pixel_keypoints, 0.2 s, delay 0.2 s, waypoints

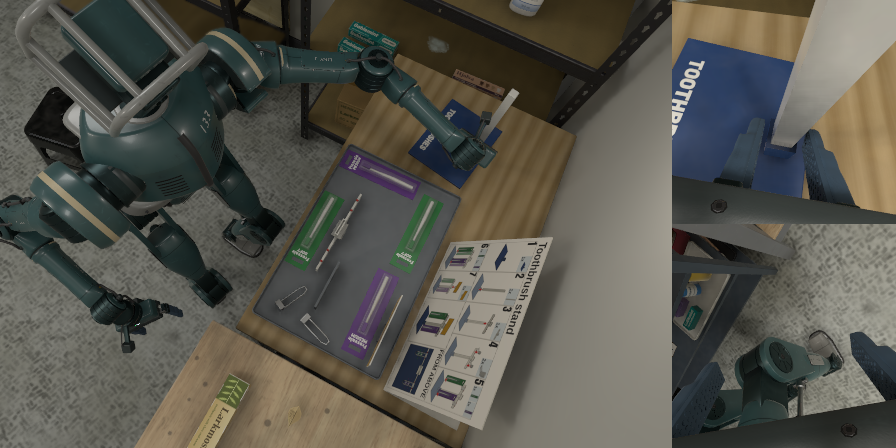R -494 276 1293, 26 35 90, -90 44 9, 110. L 389 -222 1263, 38 -28 88, 79 60 -15, 34. Base. Camera 2002, 7 -34 -94

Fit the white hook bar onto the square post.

R297634500345630500305659500 L622410475643414474614385479 B500500500
